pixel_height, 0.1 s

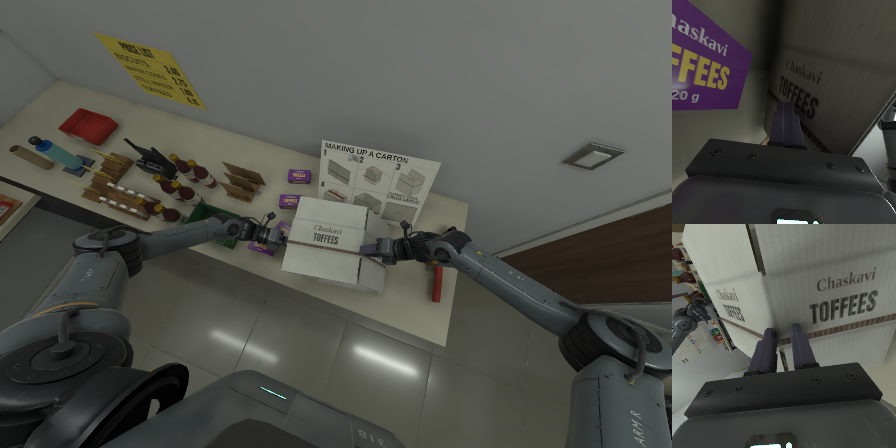R 104 752 191, -69 71 13, 70 70 -13, 24. L -139 829 235, 90 39 -17, 39 -92 -7, 0. Base. Camera 901, 0 93 36, 100 0 0

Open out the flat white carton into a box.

R365250148500500500503 L299244071500500500501 B500500500
